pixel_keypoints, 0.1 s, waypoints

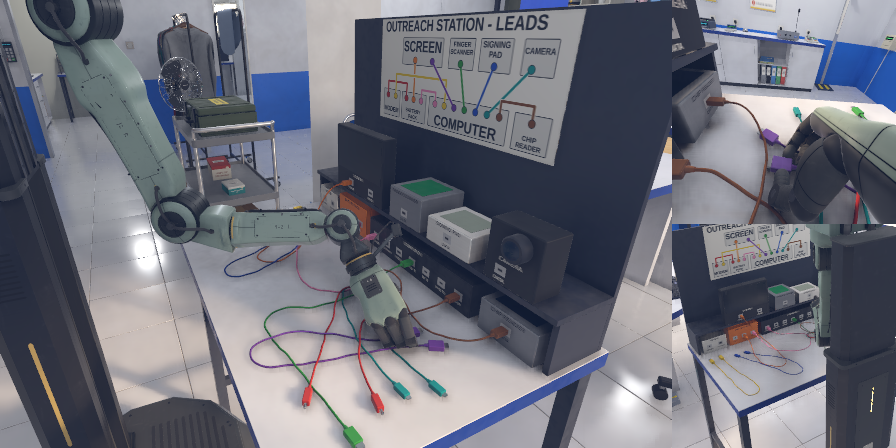R 150 230 858, 47 79 40, 10 41 -91, 8, tips 23 37 129, 24 74 131, 8 53 90, -13 48 80. Camera 566, -1 -91 -42

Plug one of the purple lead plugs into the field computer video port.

R547600498570659495573669503t501512494i502487493m500500497r500500497
